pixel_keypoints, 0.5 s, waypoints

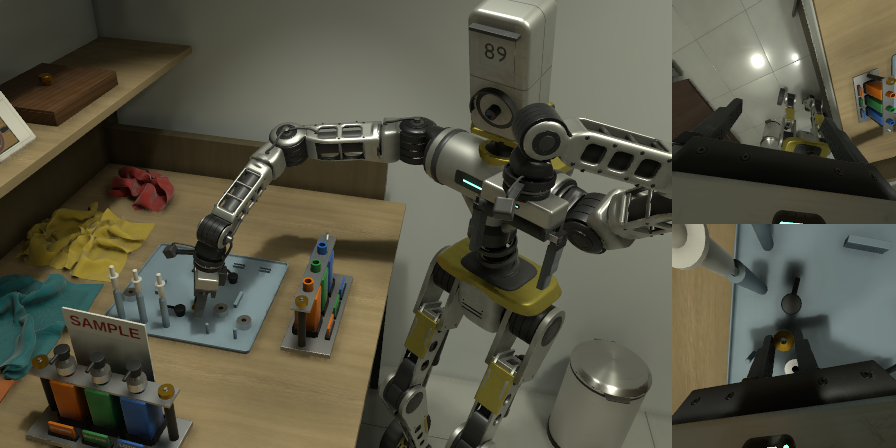R -316 190 1397, -27 83 49, -19 -54 82, 27. L 257 54 903, -4 83 55, -67 -43 61, 110. Base. Camera 977, 4 -83 -55

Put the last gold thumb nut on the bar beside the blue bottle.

R397513510396589507385580493 L687449500 B500500500
